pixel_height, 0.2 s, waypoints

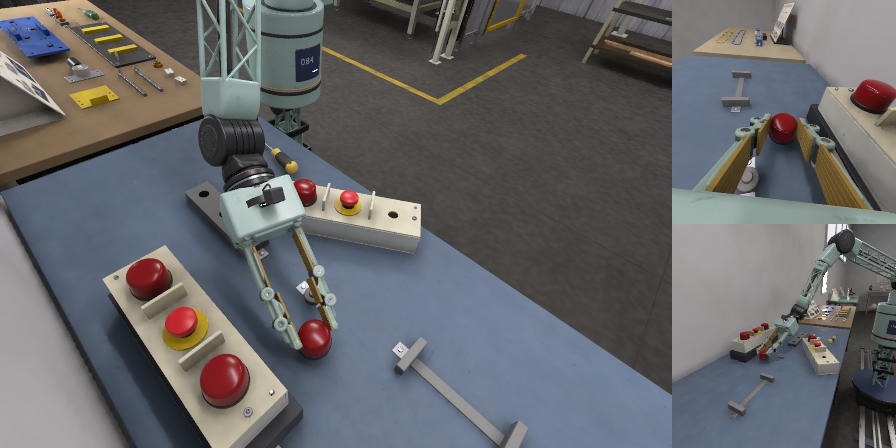R -4 508 244, 45 49 -75, -86 -1 -52, 51. Base. Camera 569, 6 74 68, 100 -8 0

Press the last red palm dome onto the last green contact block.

R318300094497488502491 B500499500
